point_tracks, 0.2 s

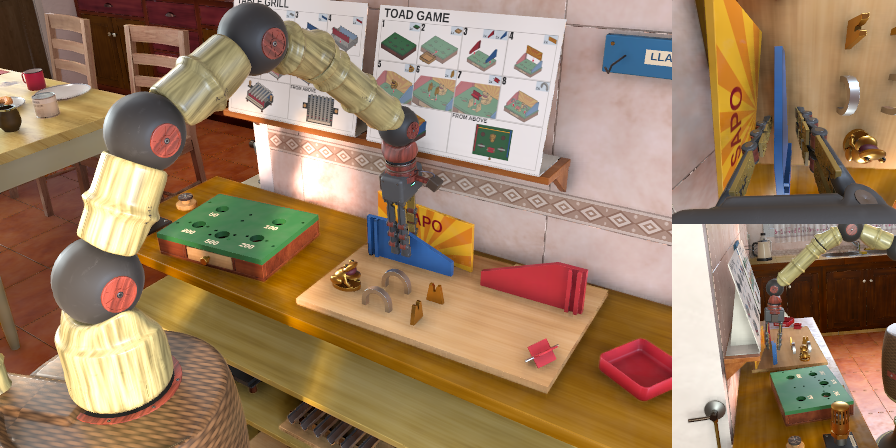R 155 37 1552, 11 84 53, -56 49 -66, 38. Base. Camera 829, -6 -89 -46
0: (402.0, 192.8, 1.489)
1: (411.8, 233.1, 1.572)
2: (398.7, 246.5, 1.533)
base: (0.000, 0.000, 0.000)

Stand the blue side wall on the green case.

0: (401.6, 193.1, 1.487)
1: (407.3, 237.7, 1.557)
2: (402.8, 242.4, 1.544)
